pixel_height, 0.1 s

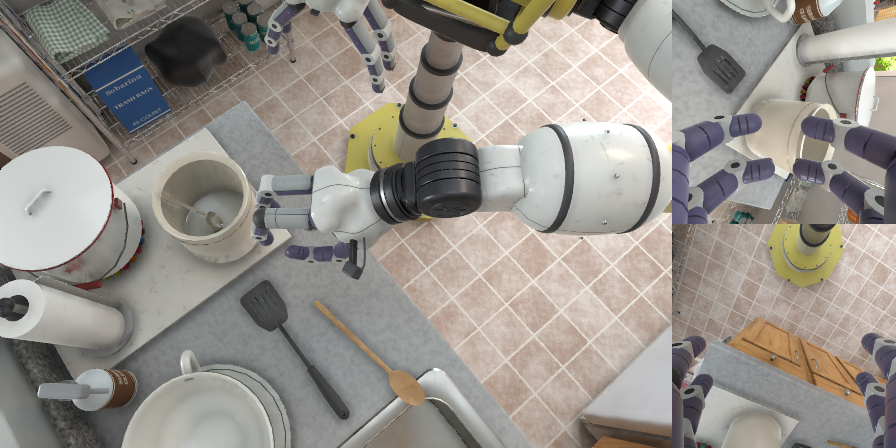R -12 771 628, 0 100 0, 92 0 -40, 202, tips 29 -117 235, 29 116 235, -29 116 235, -29 -116 235. L -108 779 254, -76 65 0, -65 -75 9, 46, tips 29 32 211, 29 -40 220, -29 -24 211, -29 24 211. Camera 999, 0 95 32, 100 0 0

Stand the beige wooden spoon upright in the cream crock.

R330052228500500500500 L281239205478521488488t500497500i500510490m500500500r500500500
